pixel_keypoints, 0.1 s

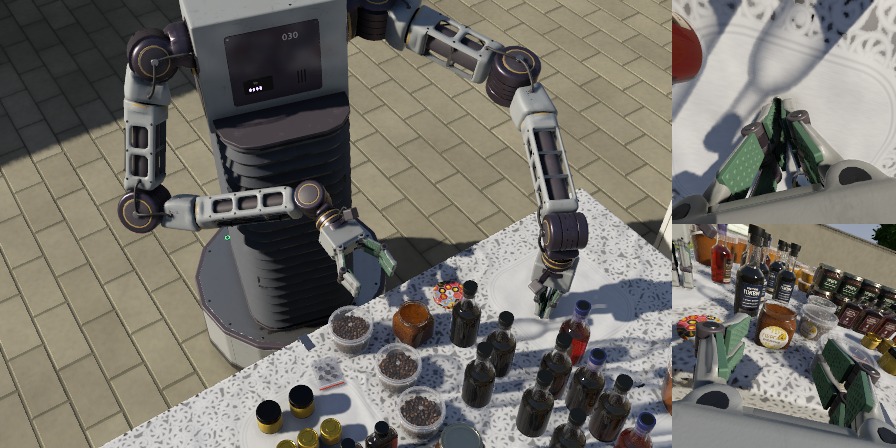R 79 113 1711, 57 73 -38, -82 44 -37, 82. L 451 172 1720, 3 68 73, -90 -29 31, 7. Camera 1419, -4 -67 -74

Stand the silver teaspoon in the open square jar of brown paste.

R504516500 L716562498703613497711617499
